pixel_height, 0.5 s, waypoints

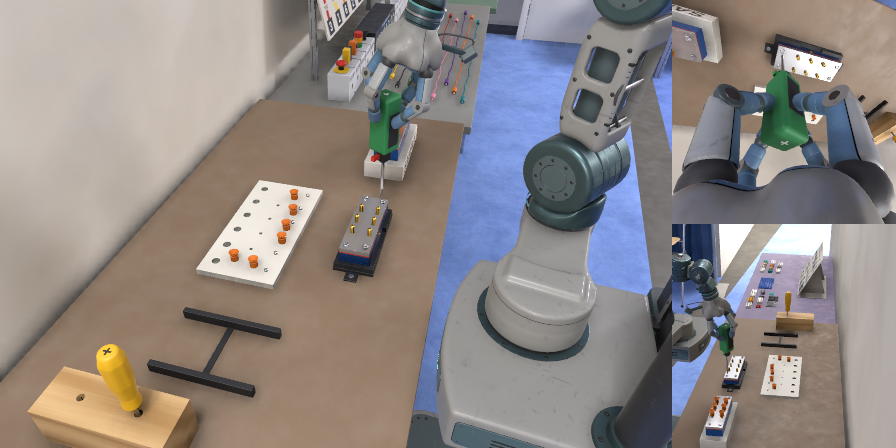R 86 408 823, -29 96 -2, -69 -22 -69, 36, tips 0 -28 156, 28 0 157, 0 27 157, -27 0 156. Base. Camera 654, 0 63 78, 100 1 0

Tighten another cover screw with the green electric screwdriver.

R368105251500512500485t500527485i457497470m501459473r541497472 B500500500
